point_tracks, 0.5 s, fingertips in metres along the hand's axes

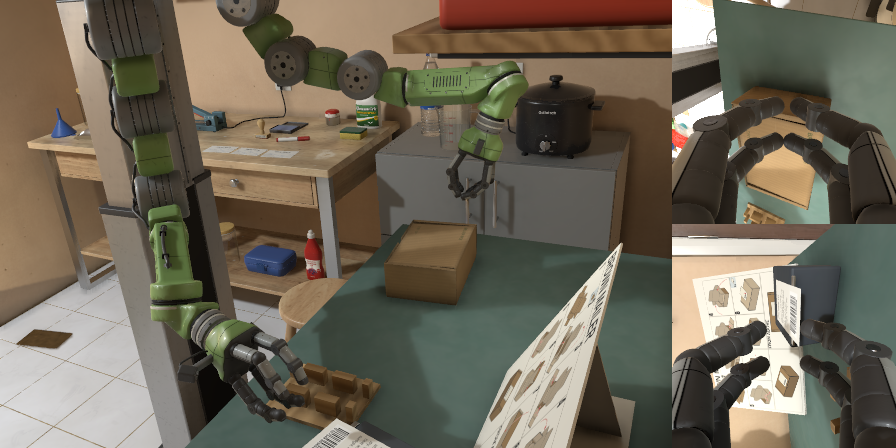R -66 237 860, 74 46 -49, -13 81 57, 28, tips 18 -22 147, 18 22 147, -18 22 147, -18 -22 146. L 285 -73 1393, -26 86 43, 90 38 -22, 4, tips 18 12 145, 18 -8 144, -18 -8 145, -18 7 145. Base. Camera 672, -9 -91 -41
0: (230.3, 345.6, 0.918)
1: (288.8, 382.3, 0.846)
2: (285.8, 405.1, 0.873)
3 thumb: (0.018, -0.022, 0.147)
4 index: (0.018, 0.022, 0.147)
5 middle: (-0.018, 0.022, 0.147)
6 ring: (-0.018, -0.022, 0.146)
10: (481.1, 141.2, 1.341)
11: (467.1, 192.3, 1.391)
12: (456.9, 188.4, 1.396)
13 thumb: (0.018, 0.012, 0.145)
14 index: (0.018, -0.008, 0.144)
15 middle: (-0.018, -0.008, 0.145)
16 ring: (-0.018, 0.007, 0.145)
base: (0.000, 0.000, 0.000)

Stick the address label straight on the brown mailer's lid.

0: (228.5, 346.9, 0.916)
1: (286.8, 385.4, 0.844)
2: (283.6, 407.5, 0.872)
10: (480.7, 141.3, 1.340)
11: (468.2, 193.0, 1.390)
12: (454.9, 187.8, 1.397)
13 thumb: (0.018, 0.014, 0.146)
14 index: (0.018, -0.014, 0.146)
15 middle: (-0.018, -0.015, 0.147)
16 ring: (-0.018, 0.014, 0.147)
